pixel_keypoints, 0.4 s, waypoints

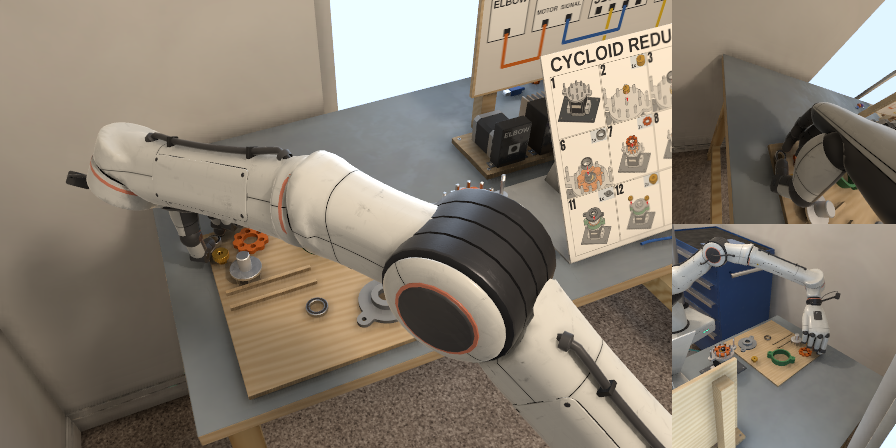R -189 30 916, 7 73 68, 33 -66 68, 5, tips 25 46 154, 26 84 156, 9 62 97, -14 58 87, -30 57 78. Camera 635, -7 -74 -67

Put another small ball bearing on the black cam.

R365424483379520486385507483t501506498i501494498m500501494r500501495l500501497
